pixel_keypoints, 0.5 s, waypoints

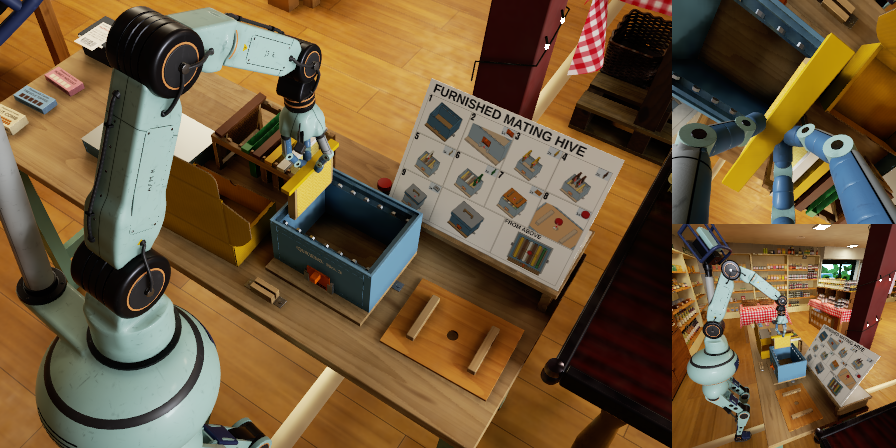R -61 -128 1425, 5 68 73, -86 -34 37, 14, tips 0 -26 147, 3 6 146, -10 5 144. Base. Camera 1284, 0 -63 -78

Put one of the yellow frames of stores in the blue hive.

R466388552475453551467449547t500523490i495481491m505487494 B500500500
